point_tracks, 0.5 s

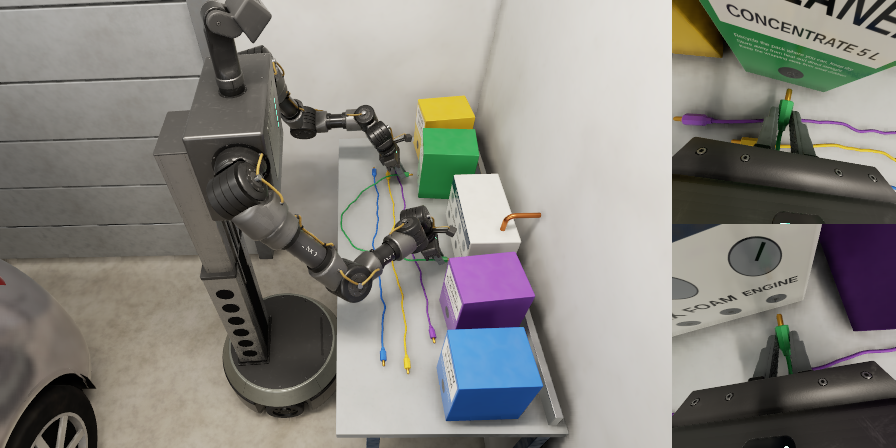R 337 110 1444, 50 59 63, -5 75 -66, 17. L 257 -196 1726, 50 60 62, -8 75 -66, 17. Base. Camera 1234, -4 -66 -75
0: (425.4, 235.6, 1.368)
1: (438.6, 252.5, 1.456)
2: (439.8, 261.6, 1.432)
10: (388.0, 150.5, 1.651)
11: (401.5, 175.4, 1.714)
12: (401.3, 169.0, 1.738)
base: (0.000, 0.000, 0.000)

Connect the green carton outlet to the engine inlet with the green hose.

0: (426.1, 238.1, 1.373)
1: (439.3, 256.1, 1.457)
2: (440.2, 261.0, 1.443)
10: (388.7, 151.2, 1.655)
11: (401.8, 174.9, 1.723)
12: (401.8, 171.3, 1.736)
